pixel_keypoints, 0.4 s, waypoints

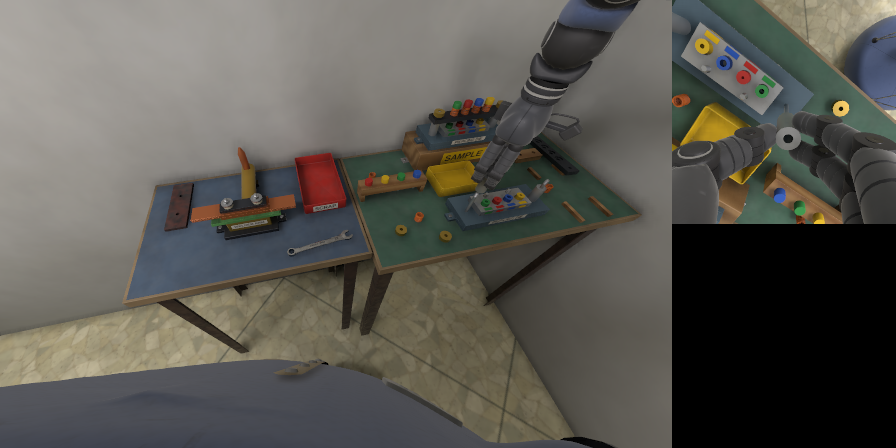R 352 -114 580, 1 59 80, -68 60 -43, 11, tips 0 -17 177, 15 17 178, -15 16 178. Base. Camera 555, 0 -60 -80

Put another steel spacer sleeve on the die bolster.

R680361514652426508649432516t500507498i500494498m500495498 B500500500
